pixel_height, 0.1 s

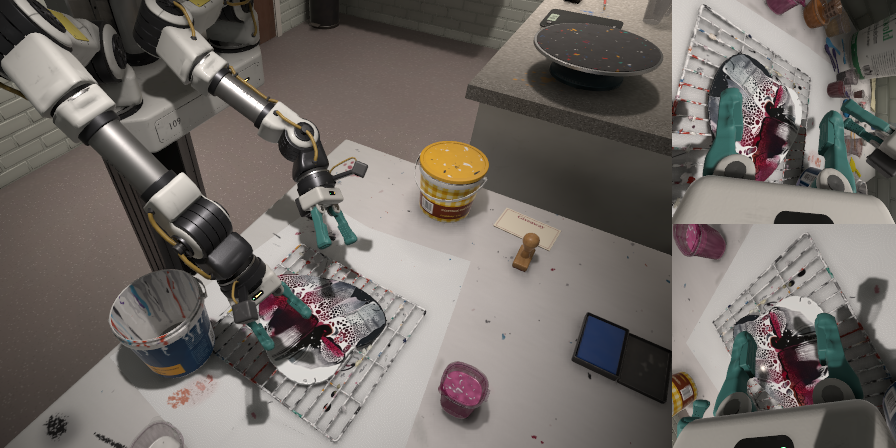R -78 583 384, 52 82 -23, -76 33 -56, 55. L 1 574 551, 36 54 -77, -53 -56 -64, 72. Camera 724, 0 70 72, 100 0 0

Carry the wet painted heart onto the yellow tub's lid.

R285332120 L336247130
